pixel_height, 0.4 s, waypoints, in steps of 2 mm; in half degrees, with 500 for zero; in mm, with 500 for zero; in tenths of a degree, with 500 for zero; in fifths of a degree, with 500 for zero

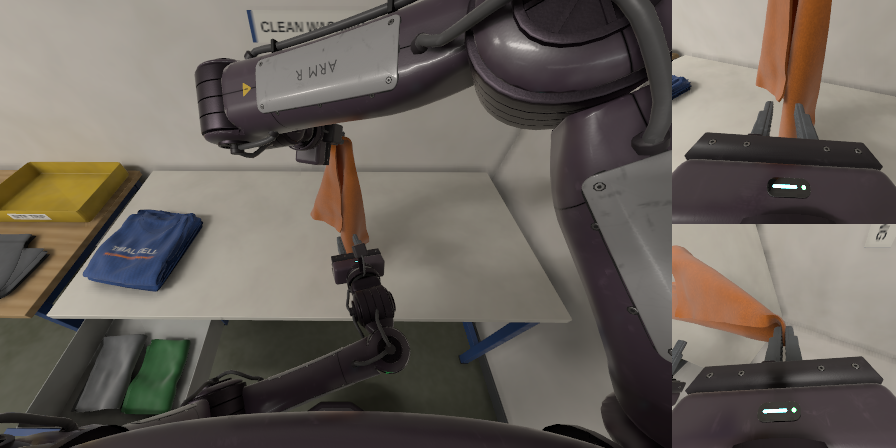R 4 296 486, 42 55 72, 12 -82 56, 4. L 30 527 384, -19 29 94, 98 0 20, 30. Base. Head 0 50. Camera 1644, 0 77 64, 100 0 0

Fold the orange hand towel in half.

R337136674500500500496 L347240558 B500500500
